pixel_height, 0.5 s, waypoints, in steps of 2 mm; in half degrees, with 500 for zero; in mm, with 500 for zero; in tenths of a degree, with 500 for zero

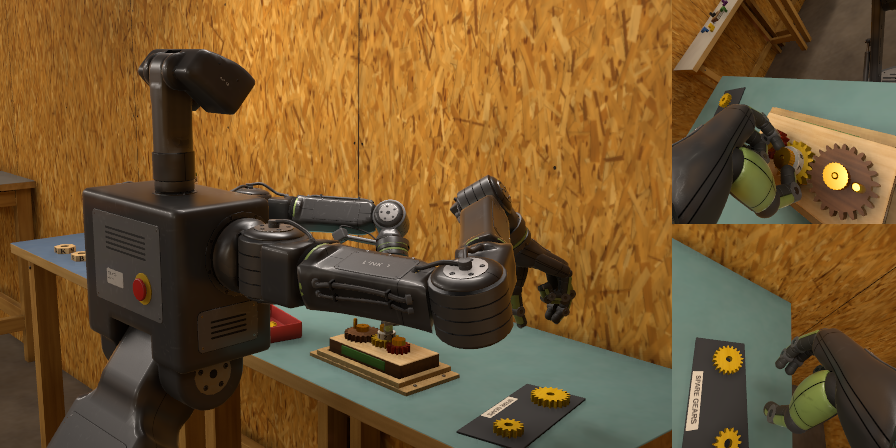R 315 413 1319, 4 100 2, 93 -4 37, 42, tips 16 19 124, 24 75 125, 7 75 125, -10 40 66, -21 39 60. L 97 527 1585, 1 100 0, -2 0 100, 10, tips 18 -29 107, 17 -64 109, 6 -45 63, -10 -43 56, -22 -42 51. Base. Camera 1453, 0 20 98, 100 0 0

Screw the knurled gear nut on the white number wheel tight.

R537316520500500500501t500500500i500500500m500501500l500500499 L386332462500619500490t499494497i501509496m500501500r500500500l501501501 B500500500
